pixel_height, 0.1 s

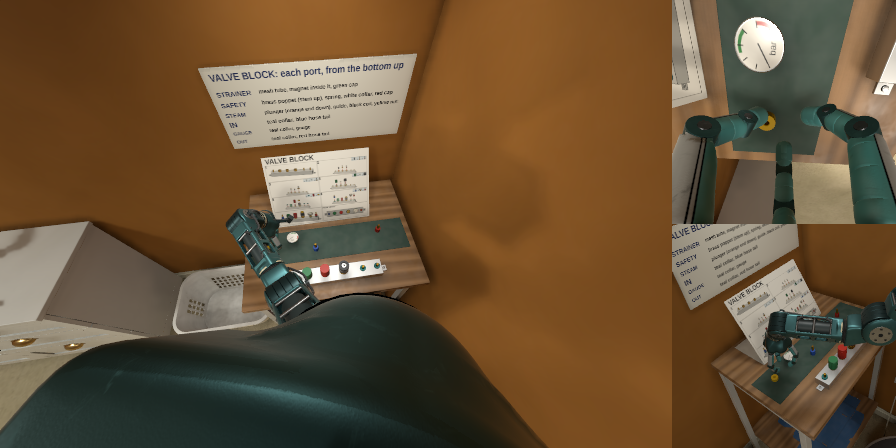R -245 765 415, 2 100 -1, -28 -1 -96, 39, tips 0 -27 152, 24 14 152, -24 14 153. Base. Head 20 57. Camera 844, 0 84 54, 100 0 0

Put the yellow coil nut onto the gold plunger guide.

R267241050501485502501t500500500i499500499m500501500 B500500500
